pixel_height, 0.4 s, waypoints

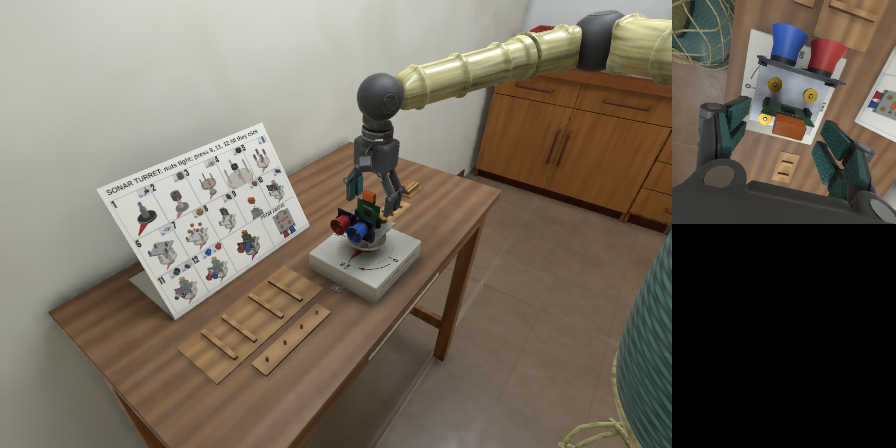R 82 474 733, 0 100 0, -78 0 63, 88. Base. Camera 648, 0 59 81, 100 0 0

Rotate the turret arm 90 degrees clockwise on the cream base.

R378170251 B500500500
